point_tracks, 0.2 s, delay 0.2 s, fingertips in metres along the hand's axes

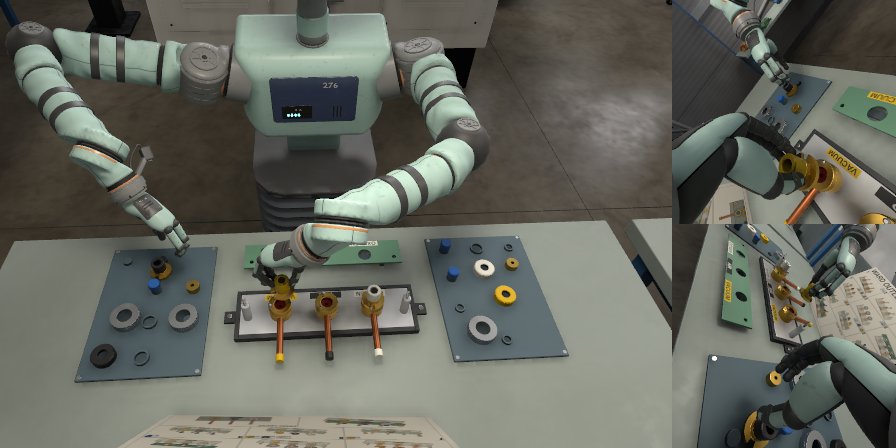R -312 35 870, -2 65 76, 80 47 -38, 40, tips 13 13 105, 20 66 105, 6 65 105. L -91 95 779, -2 66 75, 99 9 -6, 18, tips 12 -24 104, 19 -54 105, 6 -55 105. Base. Camera 771, 2 -66 -75
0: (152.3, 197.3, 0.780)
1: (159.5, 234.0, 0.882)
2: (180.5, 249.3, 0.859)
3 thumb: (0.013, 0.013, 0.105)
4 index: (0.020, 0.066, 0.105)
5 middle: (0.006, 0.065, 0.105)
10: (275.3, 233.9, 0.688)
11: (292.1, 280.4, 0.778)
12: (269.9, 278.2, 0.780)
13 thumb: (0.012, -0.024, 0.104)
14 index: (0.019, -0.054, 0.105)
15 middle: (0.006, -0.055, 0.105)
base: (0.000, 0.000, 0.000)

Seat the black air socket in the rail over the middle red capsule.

0: (152.4, 197.3, 0.780)
1: (159.6, 234.0, 0.882)
2: (180.7, 249.3, 0.859)
10: (269.4, 244.6, 0.709)
11: (281.4, 289.7, 0.796)
12: (269.1, 286.0, 0.801)
13 thumb: (0.013, -0.041, 0.099)
14 index: (0.018, -0.046, 0.103)
15 middle: (0.005, -0.046, 0.101)
